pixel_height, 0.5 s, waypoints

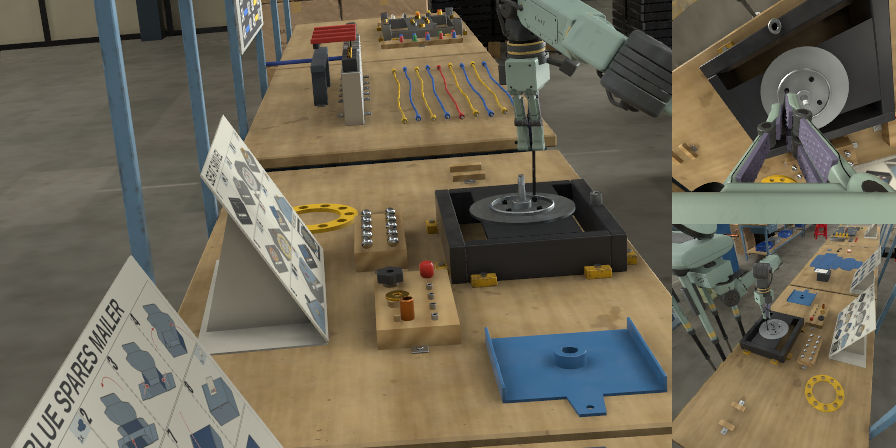R 301 434 1813, 4 100 4, -44 5 -89, 3. Base. Camera 614, -3 29 96, 100 9 0

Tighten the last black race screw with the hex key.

R531138182500369500497
